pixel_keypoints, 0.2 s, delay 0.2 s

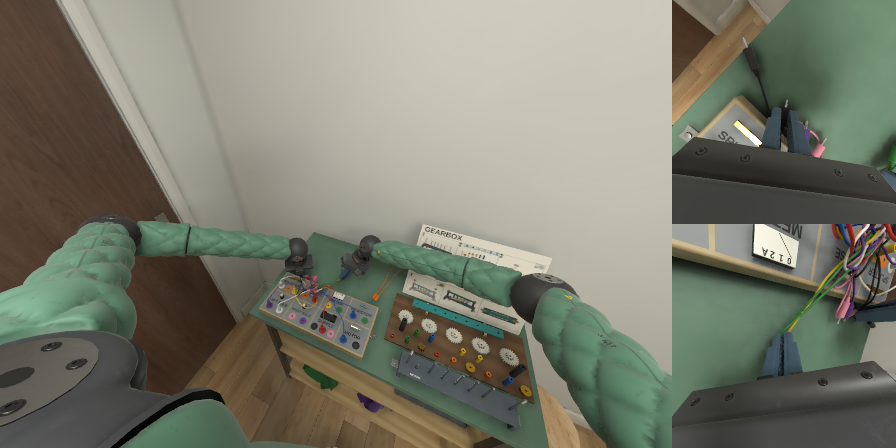R 31 231 978, -50 69 52, -87 -40 -30, 3. L -155 217 1000, -4 59 80, 98 -11 13, 10. Camera 827, 0 -78 -63

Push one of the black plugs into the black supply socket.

R521552500507577498505577502 L462553500466570499462572501
